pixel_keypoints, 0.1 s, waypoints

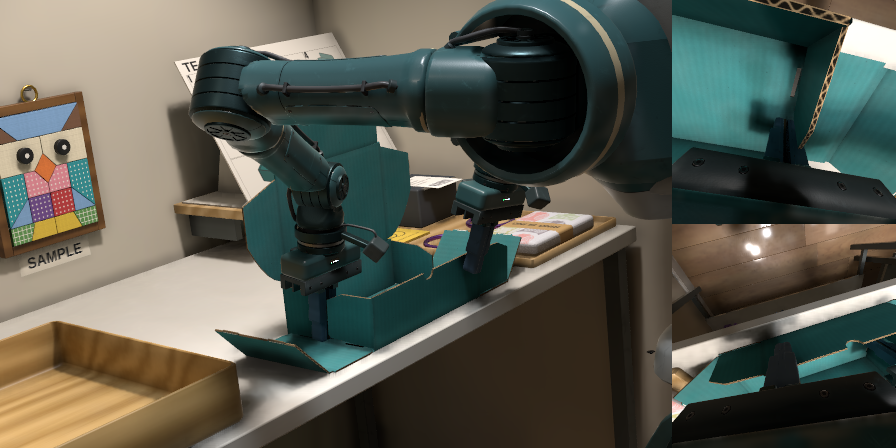R 196 56 1530, -21 93 31, -67 10 -74, 0. L -18 145 1472, 2 95 32, -68 25 -69, 4. Base. Camera 1273, -12 -97 -23

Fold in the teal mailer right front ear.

R655440501637556502629559502 L485545501483670502493663500 B500500500
